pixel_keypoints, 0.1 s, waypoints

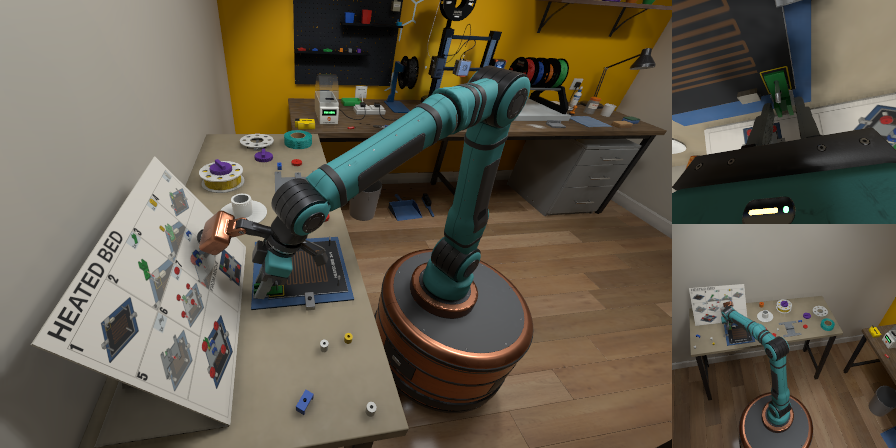R -164 137 685, -44 75 49, 17 61 -77, 30. Camera 563, 6 -79 -61

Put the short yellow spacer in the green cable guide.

R445516463426565467426591465
